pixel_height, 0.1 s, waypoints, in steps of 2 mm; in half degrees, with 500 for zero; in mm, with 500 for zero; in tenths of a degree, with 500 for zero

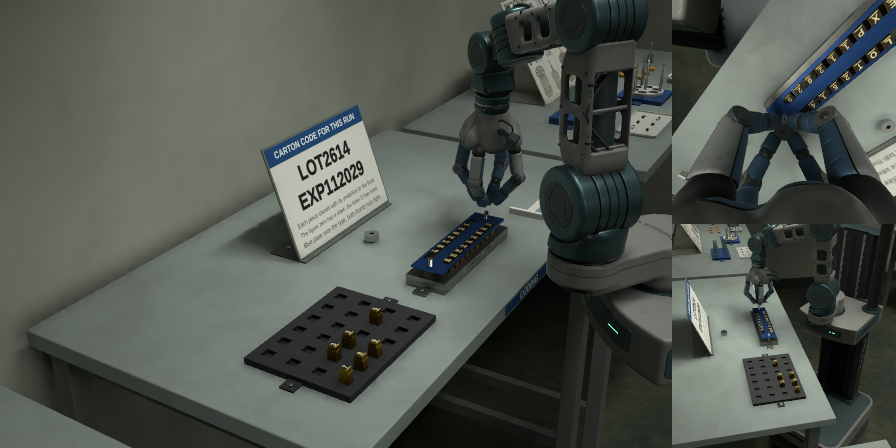R 256 620 1448, 0 100 0, -84 0 55, 19, tips 0 -18 156, 19 0 157, 0 20 156, -19 0 157. Base. Camera 1604, -1 42 91, 100 3 0

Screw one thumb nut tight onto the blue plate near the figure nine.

R486202484500500500485t500526484i460500469m500460469r541500469 B500500500
